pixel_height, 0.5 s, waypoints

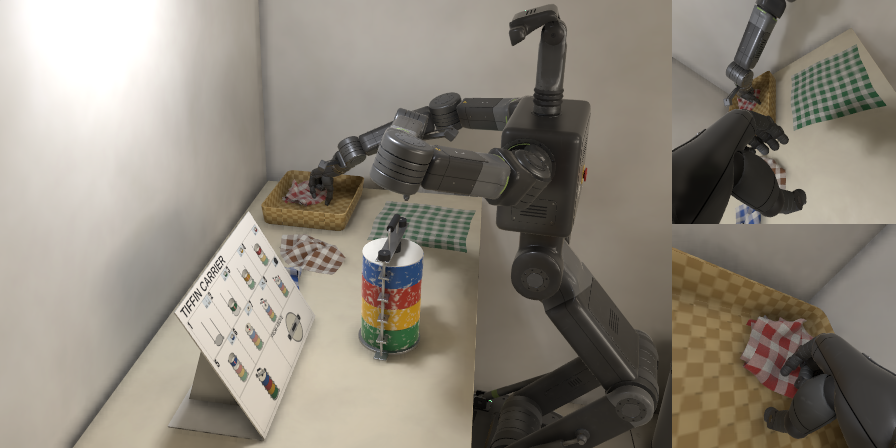R -50 933 2083, -7 100 6, -70 -9 71, 28, tips 15 16 124, 15 75 126, 6 44 74, -10 40 66, -22 39 60. L 166 703 1625, 0 100 0, 10 0 -100, 59, tips 15 -10 124, 21 -84 125, 4 -84 125, -12 -85 121, -27 -87 109. Base. Camera 954, 0 44 90, 100 0 0

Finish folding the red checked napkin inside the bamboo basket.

R320198018501500500480t501515499i501487498m500500495r500500495l502501495 L403188251t500500500i500500500m500500500r500500500l500499500 B500500500
